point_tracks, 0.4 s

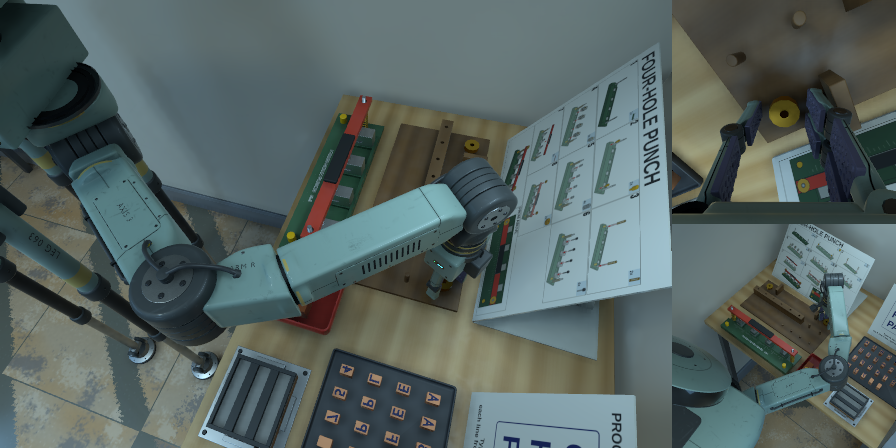R 185 95 701, 7 52 85, 73 -61 32, 45. Base. Camera 687, -7 -52 -85
0: (456.5, 245.2, 0.599)
1: (431.1, 291.4, 0.690)
2: (455.6, 266.7, 0.711)
base: (0.000, 0.000, 0.000)

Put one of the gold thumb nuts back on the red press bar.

0: (456.5, 244.9, 0.598)
1: (438.0, 284.2, 0.696)
2: (449.0, 273.3, 0.705)
